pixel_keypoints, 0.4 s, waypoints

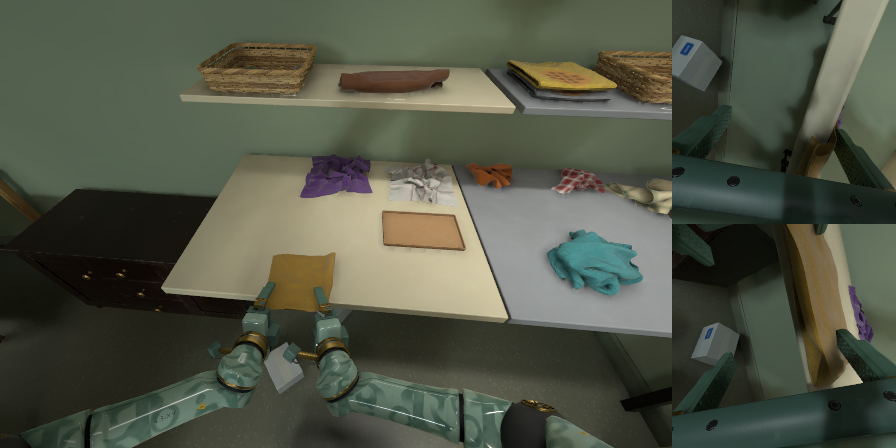R -45 221 663, -27 -35 90, 4 -94 -35, 110. L -165 211 674, 8 -35 93, 3 -94 -35, 110. Base. Head 6 46. Camera 1408, 0 -70 -72

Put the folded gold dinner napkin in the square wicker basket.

R492697486480668489481606484 L415691480431603481434660483
